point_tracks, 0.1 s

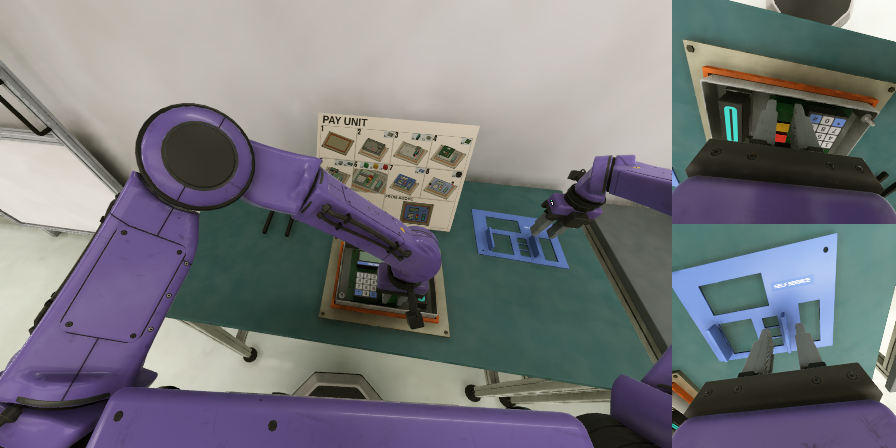R 574 20 693, 0 59 81, 98 16 -11, 33. L 133 171 590, 0 59 81, -99 -11 9, 23. Base. Camera 634, 0 -59 -81
0: (576.9, 201.5, 0.597)
1: (532.6, 228.6, 0.696)
2: (553.3, 231.7, 0.690)
10: (402.4, 274.5, 0.493)
11: (382.4, 294.8, 0.592)
12: (400.8, 297.3, 0.588)
base: (0.000, 0.000, 0.000)

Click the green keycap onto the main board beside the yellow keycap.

0: (576.6, 201.5, 0.598)
1: (532.5, 228.5, 0.698)
2: (553.1, 231.7, 0.692)
10: (401.3, 277.1, 0.502)
11: (386.5, 297.5, 0.600)
12: (395.0, 298.7, 0.598)
